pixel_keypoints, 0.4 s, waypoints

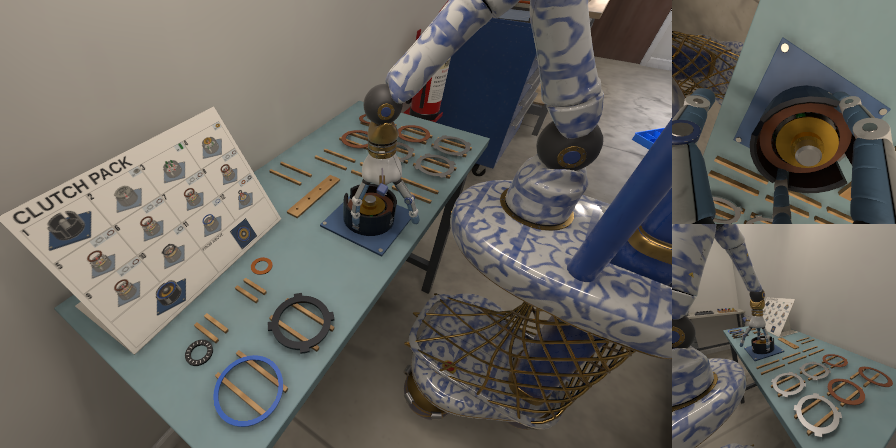R 107 -39 830, 7 76 65, -82 -33 47, 134, tips 0 -88 143, 62 29 150, -61 30 150. Base. Camera 604, 0 -72 -69

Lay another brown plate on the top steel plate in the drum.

R545397484576481481516450488t500494498i507506498m492507498 B500500500
